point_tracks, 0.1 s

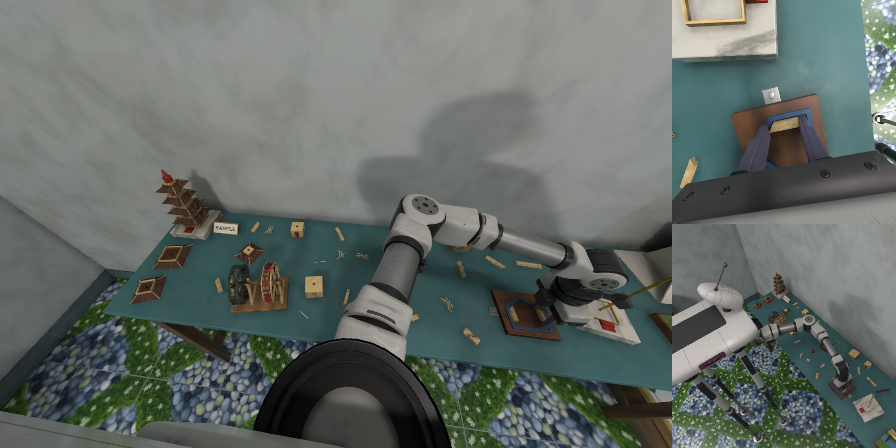R 551 242 598, 17 69 71, -13 73 -67, 41. Base. Camera 638, 0 -67 -74
0: (566.5, 292.5, 0.514)
1: (535.9, 302.6, 0.619)
2: (547.0, 325.3, 0.578)
base: (0.000, 0.000, 0.000)

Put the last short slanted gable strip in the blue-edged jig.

0: (566.5, 292.5, 0.514)
1: (534.8, 300.3, 0.623)
2: (548.3, 327.9, 0.574)
